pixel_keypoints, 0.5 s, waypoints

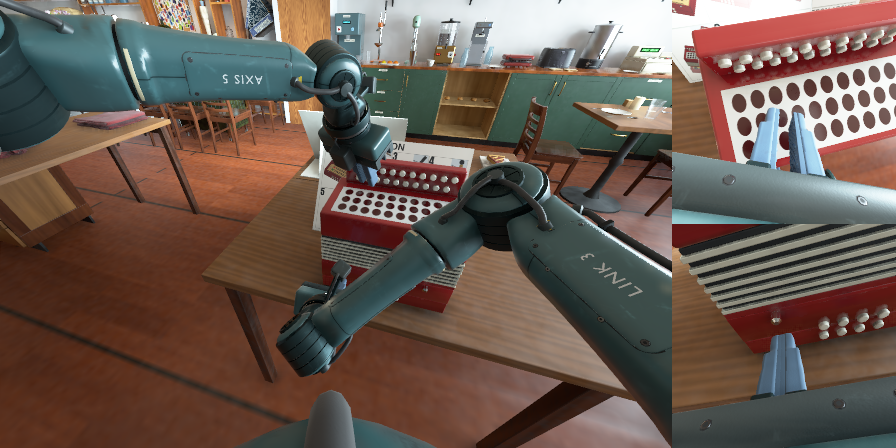R 10 128 532, 24 -14 96, 96 18 -21, 0. L 61 -91 483, 32 45 83, 75 41 -51, 12. Base. Head -1 38. Camera 520, 0 -79 -62

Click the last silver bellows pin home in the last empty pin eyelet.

R493655353491600399527613376 L488317383530413378495394438 B500500500
